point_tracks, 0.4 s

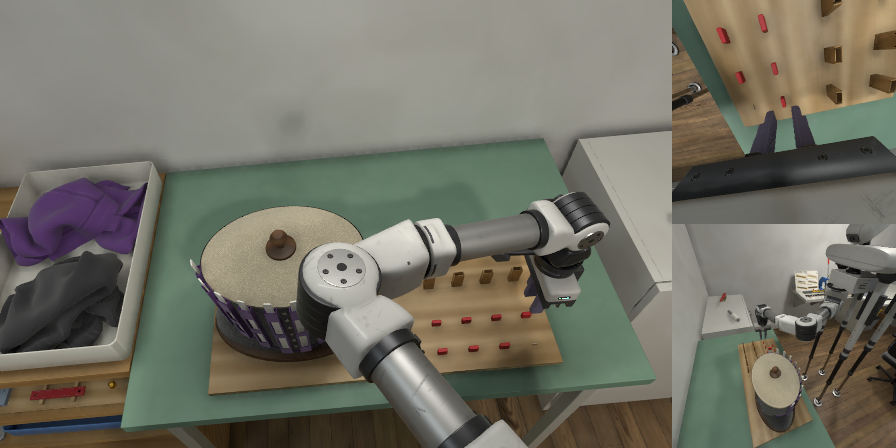R 345 131 872, 5 60 80, -7 -79 61, 22. Base. Camera 868, -6 -60 -79
0: (553.5, 260.8, 0.776)
1: (537.1, 309.2, 0.859)
2: (529.6, 287.7, 0.884)
base: (0.000, 0.000, 0.000)

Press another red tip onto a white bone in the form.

0: (551.2, 265.2, 0.785)
1: (535.4, 312.5, 0.868)
2: (528.1, 291.1, 0.894)
